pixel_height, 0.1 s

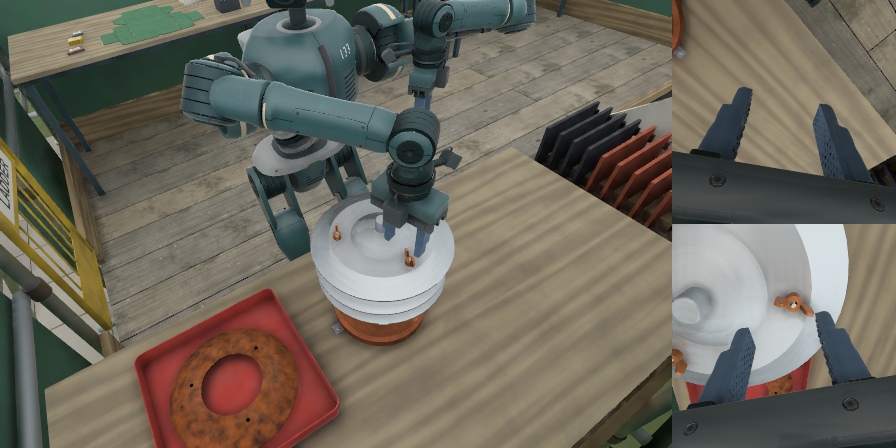R 83 513 431, 0 100 0, 75 0 -66, 50. L 166 502 802, -1 100 -1, 42 1 91, 50. Base. Camera 829, -5 73 68, 100 7 0

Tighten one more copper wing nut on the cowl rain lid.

R377230332500490500501 L421113327 B500500500
